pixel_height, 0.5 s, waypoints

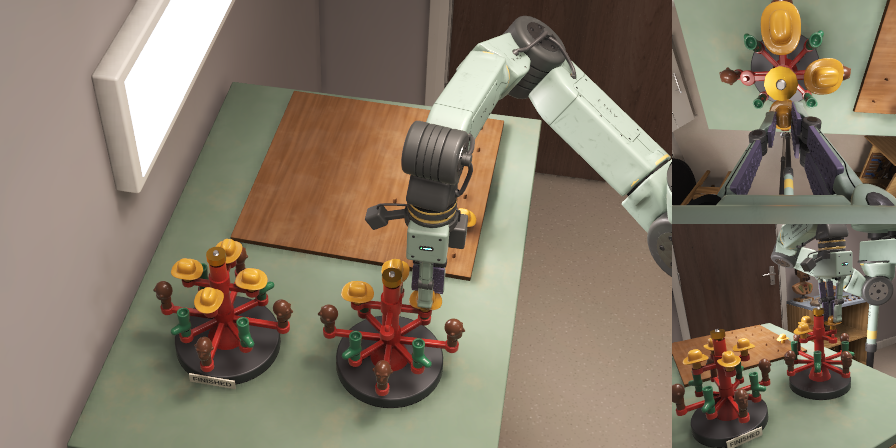R 106 1141 1000, 0 100 -3, 19 3 98, 18. Base. Camera 1320, -1 71 70, 100 2 0

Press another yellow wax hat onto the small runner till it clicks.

R426286181500500500482 B500500500
